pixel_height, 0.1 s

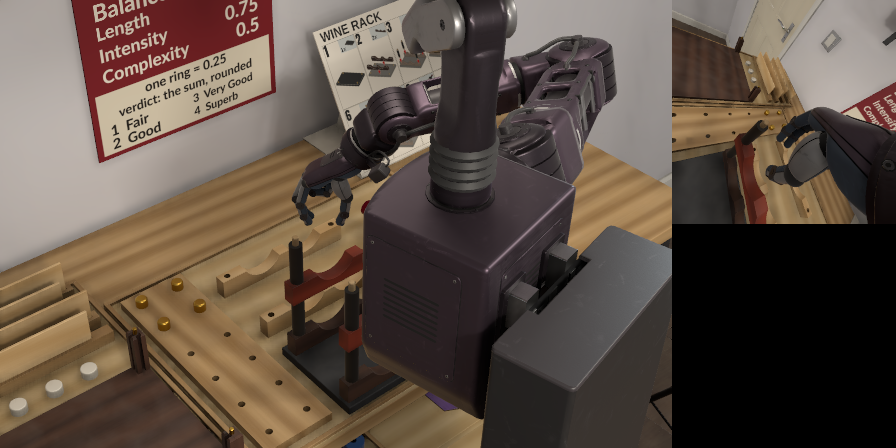R -22 944 1253, 0 100 -2, -98 1 18, 33, tips 13 16 104, 20 62 105, 5 63 105, -8 34 56, -18 33 50. Base. Camera 1209, 0 61 79, 100 1 0

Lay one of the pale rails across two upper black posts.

R312218230501518500501t500500500i500500500m500500500r500500500l500500500 B500500500
